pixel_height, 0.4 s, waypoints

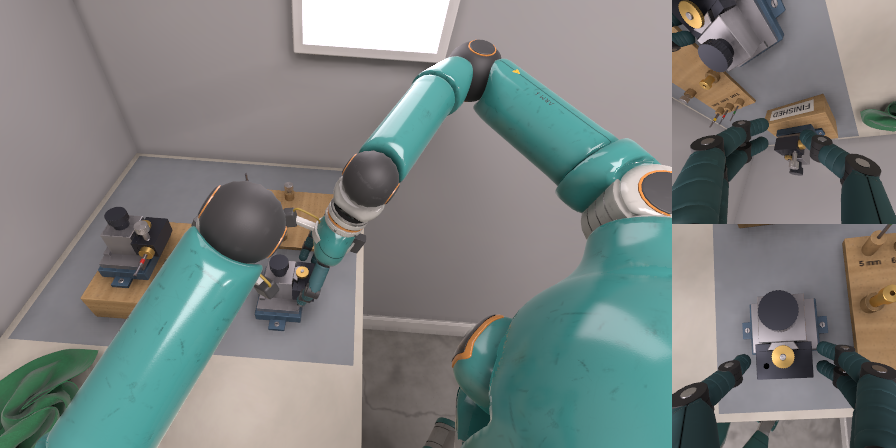R -27 516 358, -36 93 0, 9 3 100, 72, tips 0 -45 146, 12 44 147, -12 44 146. L -162 421 317, -40 81 43, -61 12 -78, 34, tips 0 26 146, 12 -25 147, -12 -25 147. Base. Camera 587, 3 73 68, 100 -4 0

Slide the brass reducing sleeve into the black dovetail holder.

R312238119502499510501t500500500i500501500m500501500 L245233134477510488501t500501499i500500500m500500500 B500500500
